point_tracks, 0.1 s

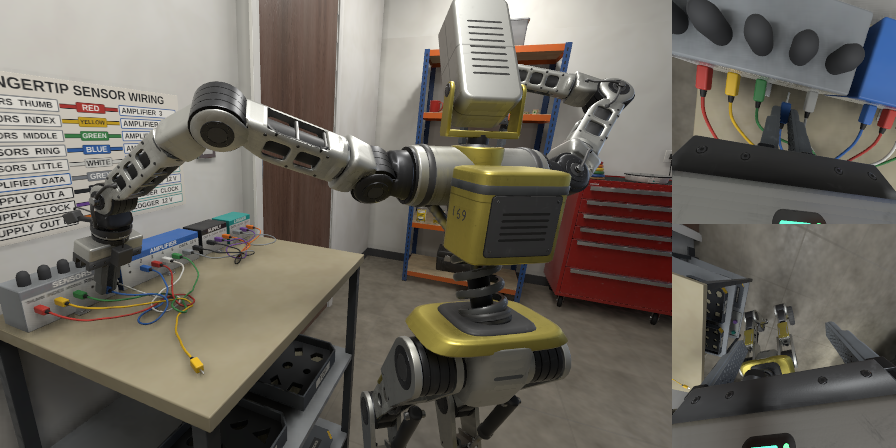R 418 -213 966, -4 96 27, 98 -1 20, 110. L -490 132 713, -32 87 36, 37 -23 90, 12. Base. Camera 388, 4 -96 -27
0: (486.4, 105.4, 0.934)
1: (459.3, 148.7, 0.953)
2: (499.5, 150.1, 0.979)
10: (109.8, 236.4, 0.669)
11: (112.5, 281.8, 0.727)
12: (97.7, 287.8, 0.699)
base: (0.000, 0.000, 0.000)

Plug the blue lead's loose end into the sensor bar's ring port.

10: (107.0, 236.4, 0.668)
11: (107.1, 283.0, 0.721)
12: (97.8, 286.8, 0.703)
